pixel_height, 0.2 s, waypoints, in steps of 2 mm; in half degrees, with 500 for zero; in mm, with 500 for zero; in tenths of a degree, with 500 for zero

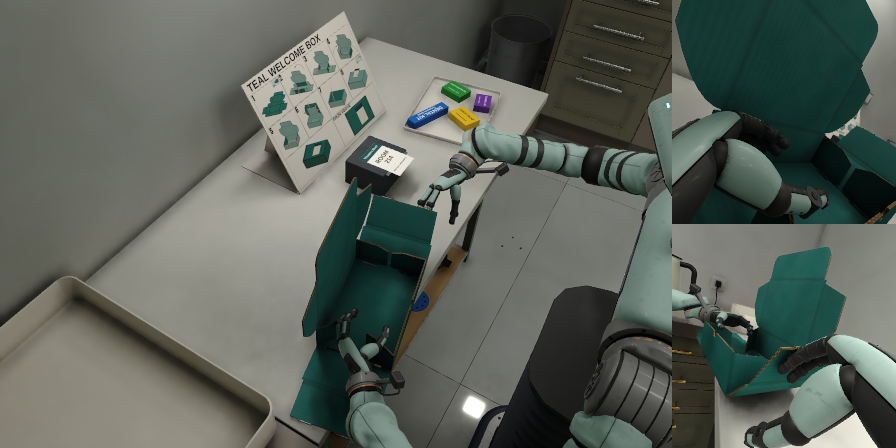R 222 920 866, -14 76 -63, -86 -41 -30, 57, tips 13 4 105, 18 74 106, 4 74 105. L 61 946 611, 48 18 86, 84 18 -51, 55, tips 23 -9 105, 18 -76 105, 6 -77 105. Base. Camera 1860, 0 73 68, 100 0 0

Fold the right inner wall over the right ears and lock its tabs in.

R433218474509494513501t500500500i500501500m500500500 L369326454502500500506t490506499i500500500m498500500 B500500500
